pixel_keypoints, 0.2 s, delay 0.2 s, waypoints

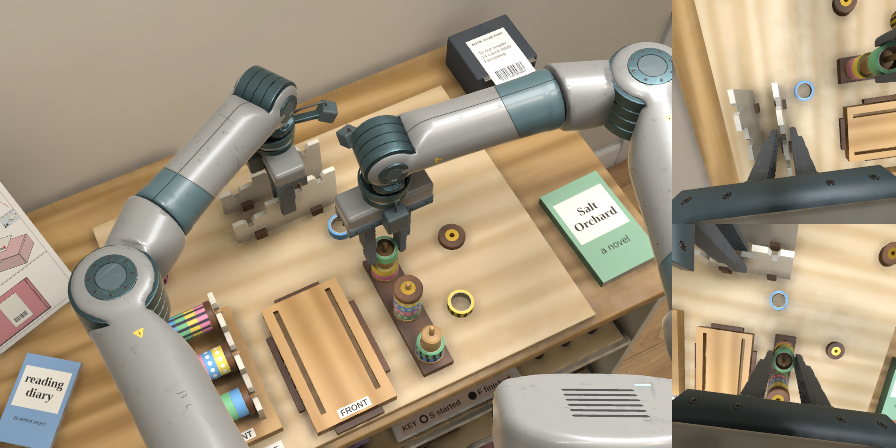R 73 36 1328, 5 50 87, 90 -39 17, 39. L -83 -40 1403, 5 50 87, 42 78 -47, 22. Base. Camera 1279, -5 -49 -87

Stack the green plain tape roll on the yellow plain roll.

R548487518532557517563536517 L440411516454487515444459515 B500500500
